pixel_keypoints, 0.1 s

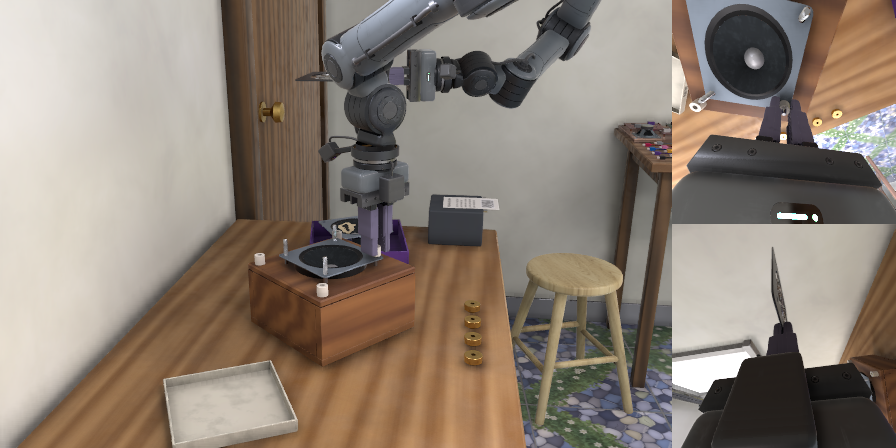R 68 -285 1319, -100 4 -6, 2 94 33, 1. L 60 30 1033, 2 94 33, 77 -23 59, 14. Base. Camera 508, -2 -94 -33

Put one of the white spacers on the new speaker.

R595277500534273501534285499 L538416501549524504527536497
